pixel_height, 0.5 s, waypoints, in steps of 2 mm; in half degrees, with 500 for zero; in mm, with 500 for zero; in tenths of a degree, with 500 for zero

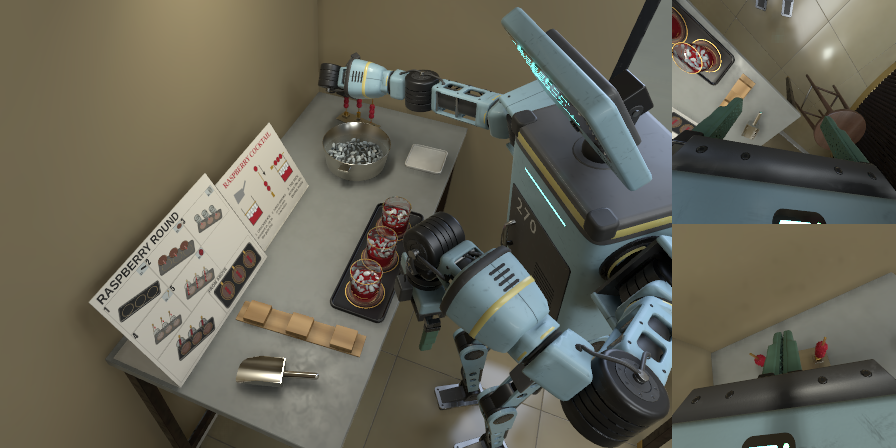R 93 960 1530, 49 59 65, 80 0 -60, 2. L 153 782 496, -1 100 0, 19 0 -98, 110. Base. Camera 1970, 1 74 68, 100 -1 0

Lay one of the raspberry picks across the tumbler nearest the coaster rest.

R355083515498492501498 L415315594500500500500 B500501500
